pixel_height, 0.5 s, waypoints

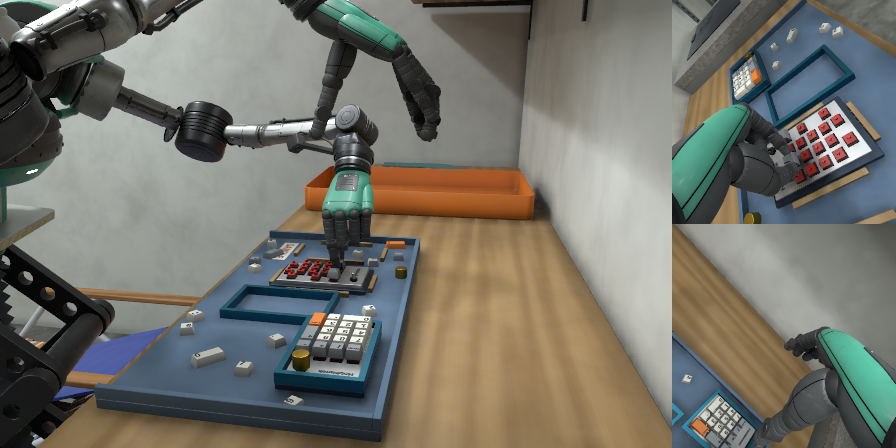R 38 67 638, 0 100 0, 100 0 5, 96, tips 15 -12 123, 21 106 124, 4 106 125, -13 107 122, -28 104 102. L 2 295 870, 1 100 0, 18 0 98, 3, tips 15 -34 124, 16 -60 126, 7 -45 63, -10 -43 56, -22 -41 51. Base. Camera 347, 0 27 96, 100 1 0

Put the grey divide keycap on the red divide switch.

R370128279500500500500 L337257052500501501511t500508500i499493500m500499503r500502502l501502502 B500500500
